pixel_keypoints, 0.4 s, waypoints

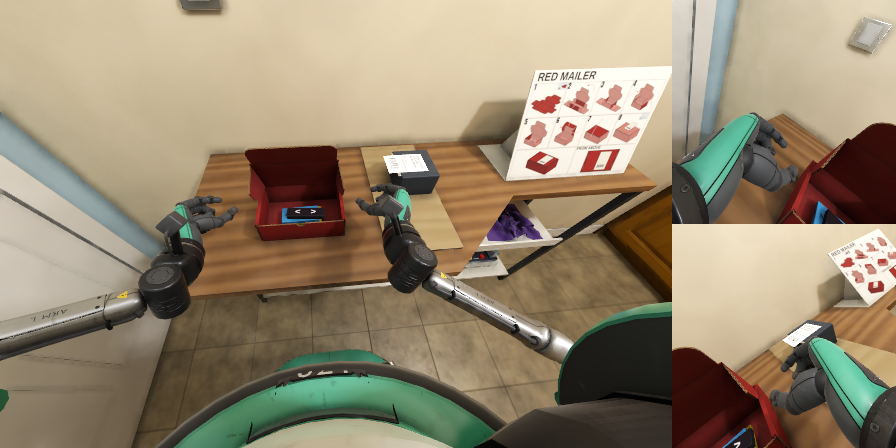R 75 -66 517, -57 -30 76, 73 -62 30, 19, tips 15 23 125, 15 70 125, 6 43 74, -10 40 66, -22 39 60. L -248 -41 496, 41 -39 83, 85 49 -19, 18, tips 15 -24 124, 15 -70 125, 6 -44 74, -10 -40 66, -22 -39 60. Base. Head -6 49. Camera 1328, 1 -59 -81

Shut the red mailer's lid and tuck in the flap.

R574475500515475481546438518t500468500i503534499m496548551r497538556l497524547 L333503500393476502382466499t501501500i500500500m500501499r500500499l500500500 B500500500
